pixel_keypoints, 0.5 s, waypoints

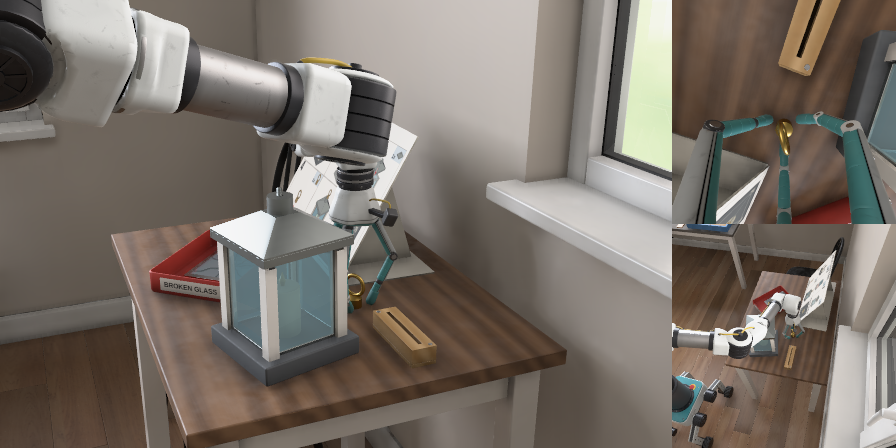R 32 128 1367, 0 94 34, -98 7 -18, 41, tips 0 -26 200, 23 14 200, -24 14 200. Base. Camera 605, -1 -94 -35

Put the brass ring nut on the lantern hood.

R518513500525610498510612502t500515498i485491497m516491497 B500500500
